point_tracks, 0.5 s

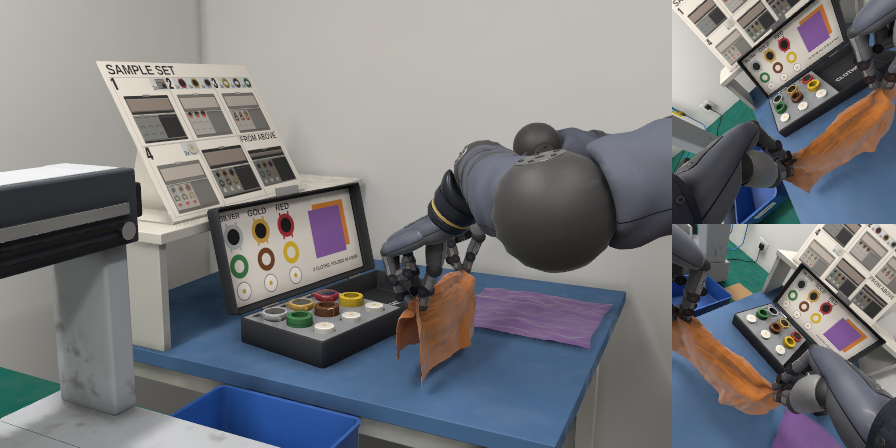R 203 64 1148, -4 99 15, -93 -9 35, 0, tips 14 37 126, 24 49 125, 7 51 126, -10 43 56, -22 42 51. L 113 104 981, 3 96 27, 79 14 -60, 0, tips 14 -40 125, 24 -50 125, 6 -52 125, -10 -43 56, -22 -42 51. Base. Camera 432, 0 -98 -20
0: (464.3, 188.8, 1.131)
1: (465.6, 262.8, 1.145)
2: (453.5, 261.5, 1.152)
3: (0.014, 0.037, 0.126)
4: (0.024, 0.049, 0.125)
5: (0.007, 0.051, 0.126)
6: (-0.010, 0.043, 0.056)
7: (-0.022, 0.042, 0.051)
10: (416.2, 214.6, 0.949)
11: (422.5, 299.3, 0.975)
12: (410.2, 296.4, 0.987)
13: (0.014, -0.040, 0.125)
14: (0.024, -0.050, 0.125)
15: (0.006, -0.052, 0.125)
16: (-0.010, -0.043, 0.056)
17: (-0.022, -0.042, 0.051)
base: (0.000, 0.000, 0.000)

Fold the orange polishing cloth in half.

0: (489.7, 211.4, 1.123)
1: (483.0, 285.0, 1.141)
2: (470.8, 282.3, 1.148)
3: (0.020, 0.077, 0.105)
4: (0.018, 0.032, 0.117)
5: (0.004, 0.032, 0.114)
6: (-0.010, 0.042, 0.056)
7: (-0.021, 0.041, 0.051)
10: (444.5, 242.0, 0.933)
11: (442.2, 325.6, 0.966)
12: (429.6, 321.1, 0.978)
13: (0.017, -0.061, 0.118)
14: (0.021, -0.041, 0.122)
15: (0.005, -0.043, 0.121)
16: (-0.011, -0.044, 0.056)
17: (-0.021, -0.041, 0.052)
